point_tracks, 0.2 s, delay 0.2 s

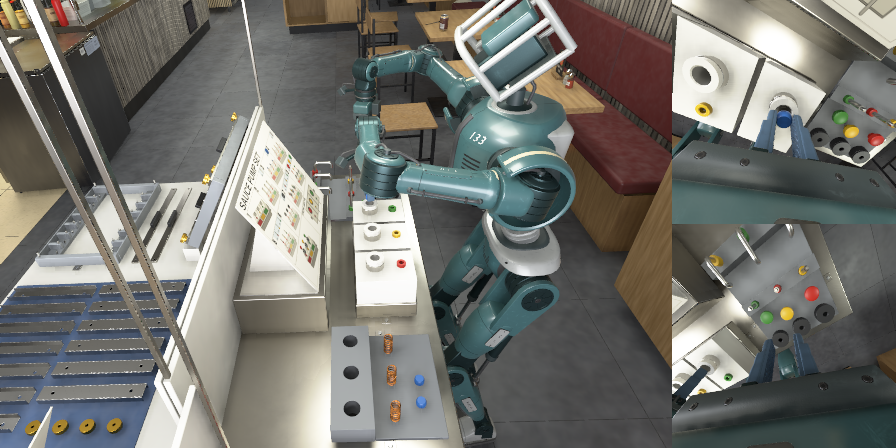R 98 -290 1432, 6 79 61, 35 -59 73, 27. L 97 -87 1287, 6 79 61, -23 -59 78, 21. Base. Camera 913, -6 -79 -61
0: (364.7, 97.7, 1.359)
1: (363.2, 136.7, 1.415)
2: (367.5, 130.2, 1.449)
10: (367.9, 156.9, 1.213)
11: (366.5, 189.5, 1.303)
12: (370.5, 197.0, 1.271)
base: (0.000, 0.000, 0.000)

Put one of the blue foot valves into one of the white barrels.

10: (367.6, 160.5, 1.220)
11: (367.3, 194.5, 1.301)
12: (369.2, 198.3, 1.285)
